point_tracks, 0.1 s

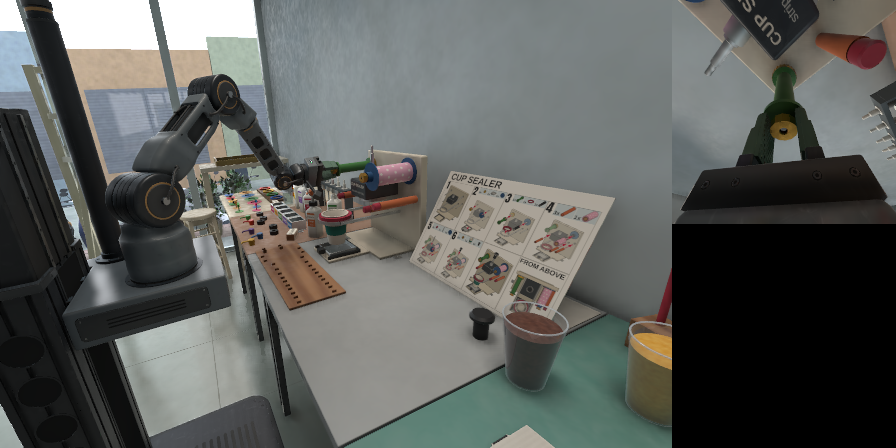R -13 -196 1140, 91 -19 37, -15 68 72, 29. Base. Camera 452, -7 -95 -32
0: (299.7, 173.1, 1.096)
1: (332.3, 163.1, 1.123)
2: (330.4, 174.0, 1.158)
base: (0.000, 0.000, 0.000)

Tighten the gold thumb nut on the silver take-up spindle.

0: (299.7, 173.3, 1.096)
1: (332.5, 165.3, 1.125)
2: (330.1, 172.0, 1.157)
